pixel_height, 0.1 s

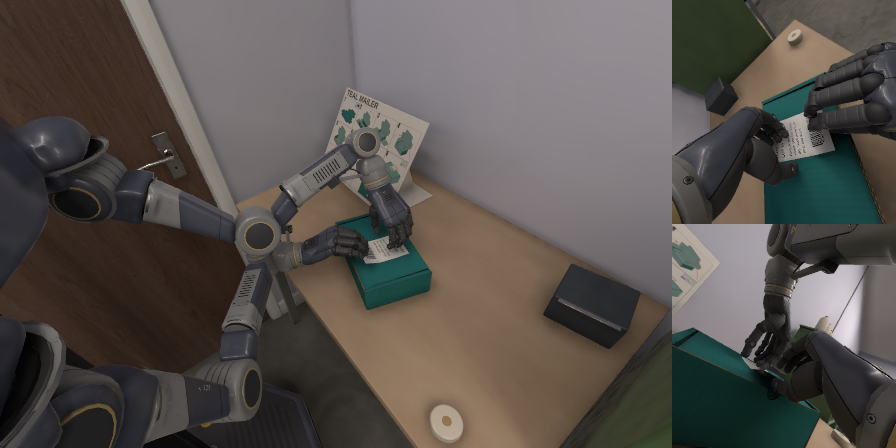R -6 551 522, 87 50 1, 50 -87 1, 16, tips 17 31 125, 21 61 125, 4 62 125, -13 62 122, -27 64 110. L 56 557 561, -6 99 10, -54 -12 83, 40, tips 15 -19 124, 21 -74 125, 4 -74 125, -13 -75 122, -27 -77 109. Base. Camera 649, -8 66 74, 99 12 0

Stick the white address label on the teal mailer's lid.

R356248100500499500498t498501499i500500500m500500500r500499500 L383238083502500501504t500500500i500493501m499499501r500500500l500500500 B500500500
